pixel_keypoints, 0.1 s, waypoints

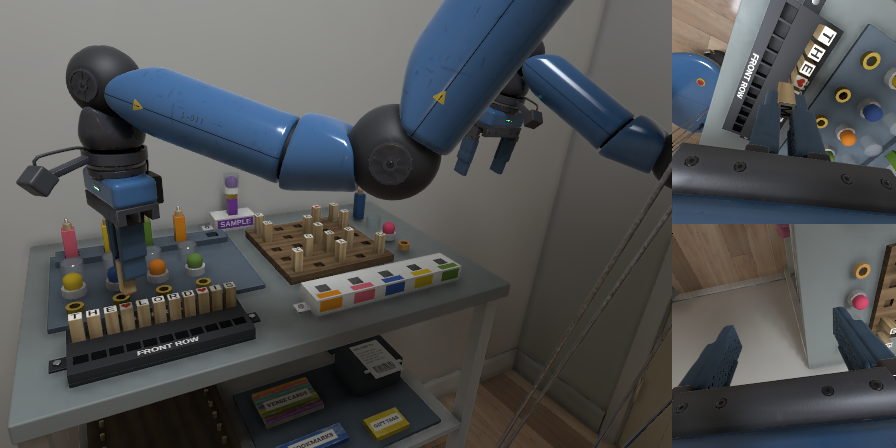R 296 -117 932, -19 86 48, -86 8 -50, 94. L -262 52 578, -6 92 38, -72 -30 63, 14. Base. Camera 1255, 6 -92 -38

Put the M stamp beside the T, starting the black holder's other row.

R662329501661413500622415500 L252432450264568448268579459 B500500500
